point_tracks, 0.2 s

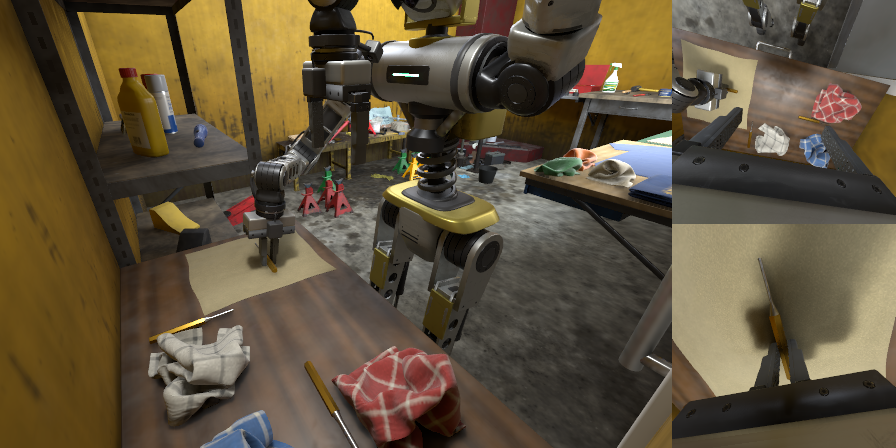R -166 87 780, -11 92 38, 86 -11 51, 13. L 0 -120 501, 2 89 46, 52 38 -76, 110. Base. Camera 1269, -2 -89 -46
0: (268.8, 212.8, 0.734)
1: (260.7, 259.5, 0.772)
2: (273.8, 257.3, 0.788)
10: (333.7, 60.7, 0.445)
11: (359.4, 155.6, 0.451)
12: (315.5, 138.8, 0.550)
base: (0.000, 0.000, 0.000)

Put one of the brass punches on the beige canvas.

0: (268.9, 212.9, 0.734)
1: (258.7, 259.9, 0.769)
2: (275.7, 257.0, 0.791)
